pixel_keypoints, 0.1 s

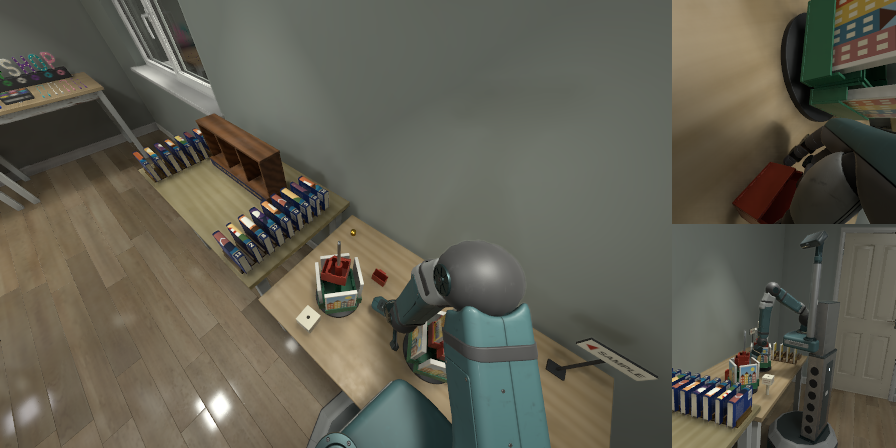R 197 318 827, 51 41 76, -72 -28 64, 54, tips 15 -1 125, 15 94 126, 6 43 73. Base. Head 55 50. Camera 873, 0 -64 -77

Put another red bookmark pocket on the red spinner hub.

R540621499562637495543618504t500500500i500500500m500501501 B500500500
